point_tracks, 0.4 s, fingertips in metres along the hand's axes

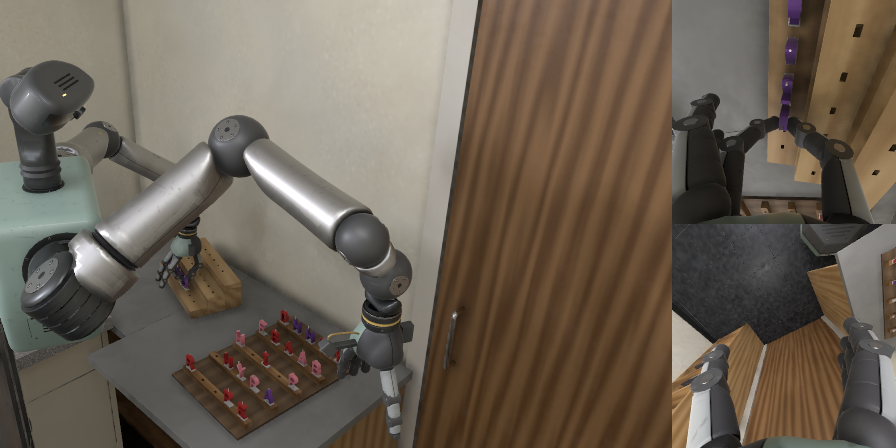R 60 279 1021, -5 89 45, -40 -44 81, 126, tips 0 -75 145, 23 74 147, 0 74 147, -23 74 147. L -473 165 1975, -13 90 41, 85 -11 51, 5, tips 0 11 144, 23 -78 145, 0 -11 146, -23 -81 144. Base. Camera 2006, 5 -89 -45
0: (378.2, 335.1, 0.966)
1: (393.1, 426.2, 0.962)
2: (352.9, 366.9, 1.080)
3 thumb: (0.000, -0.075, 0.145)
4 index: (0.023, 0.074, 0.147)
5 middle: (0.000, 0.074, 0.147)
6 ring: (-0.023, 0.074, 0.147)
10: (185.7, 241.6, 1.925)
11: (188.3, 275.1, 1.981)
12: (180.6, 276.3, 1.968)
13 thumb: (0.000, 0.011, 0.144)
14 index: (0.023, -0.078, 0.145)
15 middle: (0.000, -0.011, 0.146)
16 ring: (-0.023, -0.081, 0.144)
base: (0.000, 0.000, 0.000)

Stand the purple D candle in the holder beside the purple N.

0: (378.2, 335.2, 0.966)
1: (393.1, 426.3, 0.962)
2: (352.9, 366.9, 1.080)
10: (185.7, 243.0, 1.927)
11: (187.6, 276.4, 1.982)
12: (181.4, 277.4, 1.971)
13 thumb: (0.000, 0.003, 0.140)
15 middle: (0.000, 0.004, 0.140)
